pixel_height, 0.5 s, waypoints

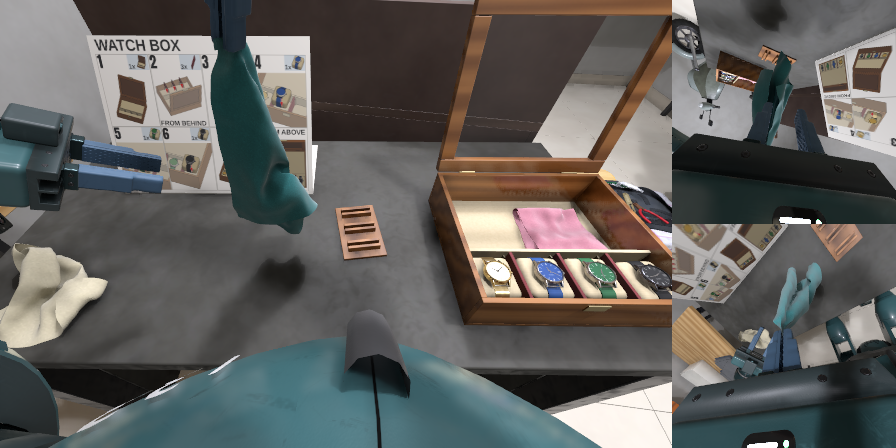R -96 77 296, -26 96 6, 86 26 -43, 2. L -225 218 273, 78 51 36, -42 -1 91, 33. Base. Head 6 49. Camera 433, 0 75 66, 100 0 0

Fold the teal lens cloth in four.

R227030356490536502499 L164166221502495497500 E500500
